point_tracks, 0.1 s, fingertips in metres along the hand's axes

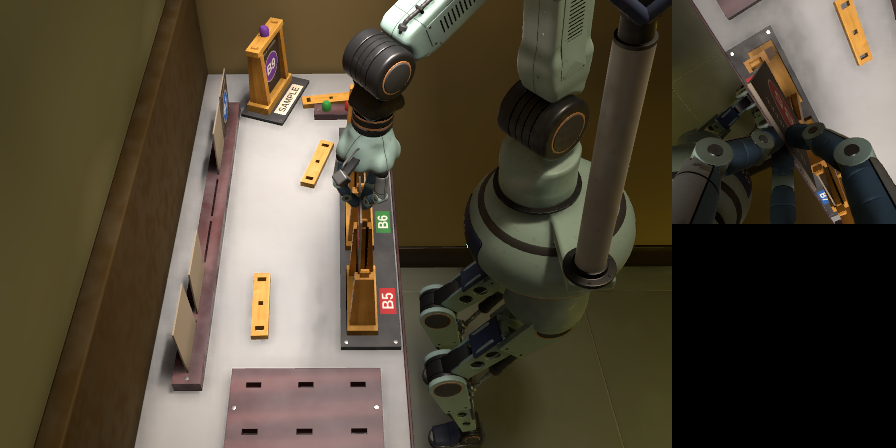R 42 -41 1103, -6 68 73, -53 -64 55, 1, tips 0 -8 146, 9 5 147, -7 3 147. Base. Camera 1095, -1 -66 -75
0: (368.7, 139.4, 1.015)
1: (365.4, 201.6, 1.097)
2: (358.0, 193.3, 1.109)
3 thumb: (0.000, -0.008, 0.146)
4 index: (0.009, 0.005, 0.147)
5 middle: (-0.007, 0.003, 0.147)
base: (0.000, 0.000, 0.000)

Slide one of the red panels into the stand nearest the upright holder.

0: (368.1, 152.5, 1.035)
1: (364.8, 212.4, 1.117)
2: (357.9, 204.6, 1.128)
3 thumb: (-0.001, -0.004, 0.144)
4 index: (0.000, -0.002, 0.142)
5 middle: (-0.002, 0.003, 0.144)
